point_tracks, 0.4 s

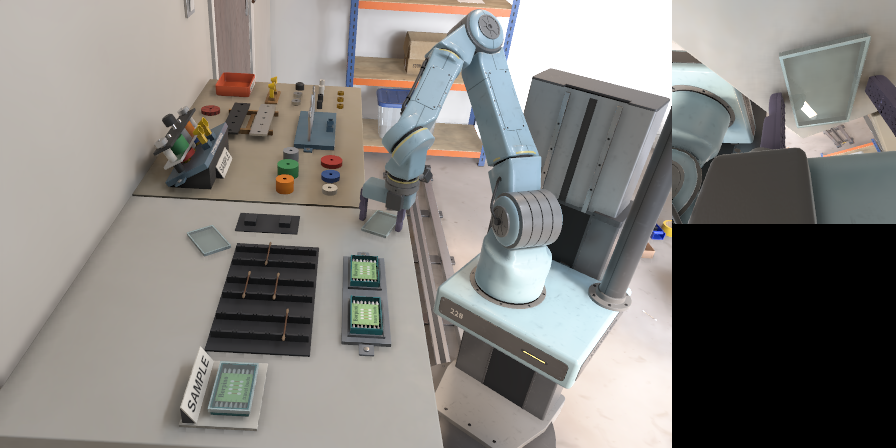R 128 1 1162, -6 84 55, -89 -29 35, 72. Camera 639, 5 -84 -54
0: (402.5, 173.4, 1.097)
1: (416.0, 230.0, 1.146)
2: (375.6, 217.5, 1.178)

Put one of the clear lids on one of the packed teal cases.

0: (402.2, 173.5, 1.097)
1: (412.3, 228.8, 1.149)
2: (379.0, 218.6, 1.176)
